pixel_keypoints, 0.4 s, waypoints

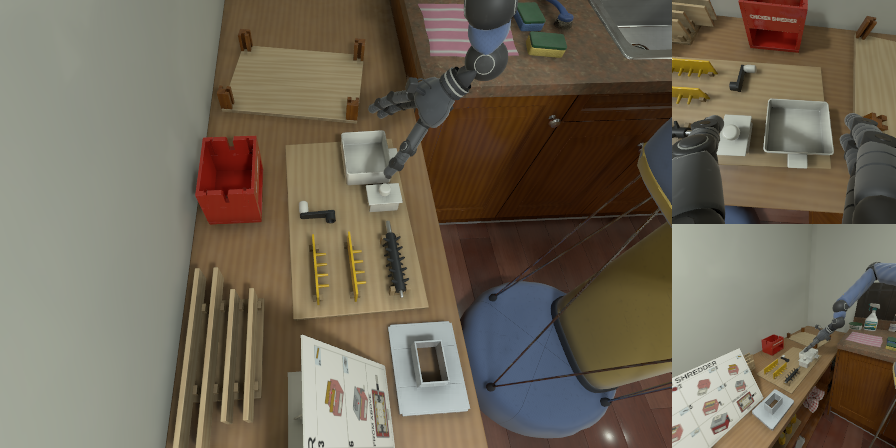R 114 -197 933, -64 43 64, -9 -87 49, 152, tips 0 -92 177, 15 91 178, -15 91 178. Base. Camera 843, 2 -51 -86

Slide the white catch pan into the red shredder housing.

R596324559564412555552332553t500500500i500500500 B500500500
